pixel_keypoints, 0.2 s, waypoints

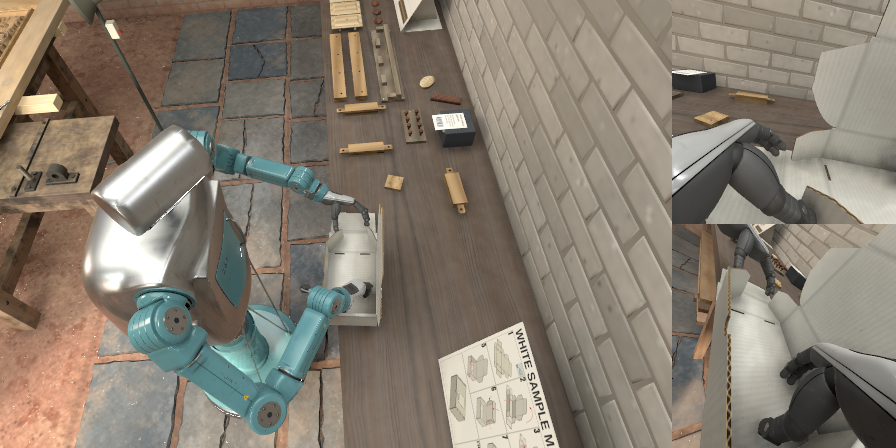R 51 227 1287, 6 54 84, 73 -60 33, 62, tips 15 9 124, 21 86 125, 4 86 125. L 52 11 1404, 32 94 13, -93 34 -16, 86, tips 15 5 124, 21 -96 125, 4 -96 125. Base. Camera 2058, -6 -55 -83

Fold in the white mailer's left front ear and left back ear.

R515591506505632504527602507t500499500i500501500m500501501 L507455495505515496532501495t500497500i500500500m500500500 B500500500
